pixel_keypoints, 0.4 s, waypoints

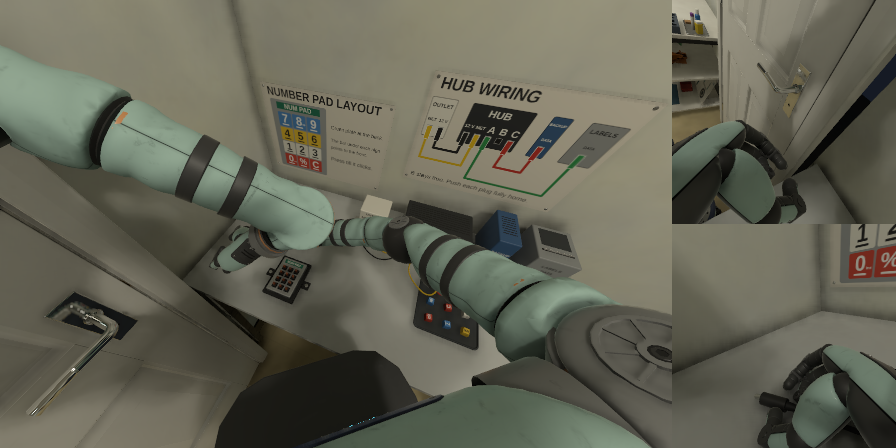R -216 31 768, -80 47 38, -16 -77 62, 13, tips 14 21 90, 14 58 91, 5 37 63. L -199 34 410, -55 -17 82, 55 -81 20, 5, tips 14 -27 90, 15 -52 92, 5 -36 62. Base. Head -15 47. Camera 620, 2 -63 -78

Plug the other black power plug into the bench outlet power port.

R462487500437516503437508495t500504500i500495500m500500499 L405557500397516501386537498t500500500i500500501m500500500 B500500500
